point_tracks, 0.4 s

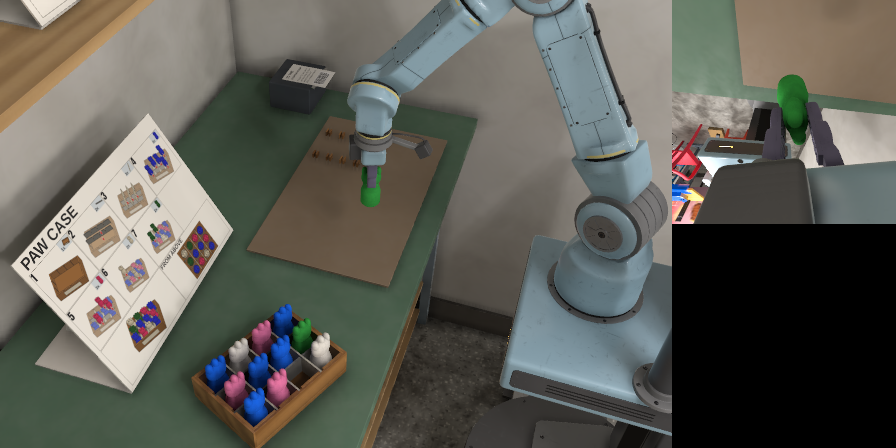R 66 -83 1382, 0 73 69, -3 -69 72, 23. Base. Camera 1866, 1 -73 -68
0: (373.0, 126.3, 1.299)
1: (371.2, 186.0, 1.367)
2: (369.8, 171.3, 1.398)
base: (0.000, 0.000, 0.000)

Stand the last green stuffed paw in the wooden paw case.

0: (355.9, 160.9, 1.227)
1: (357.0, 221.0, 1.297)
2: (351.4, 206.9, 1.323)
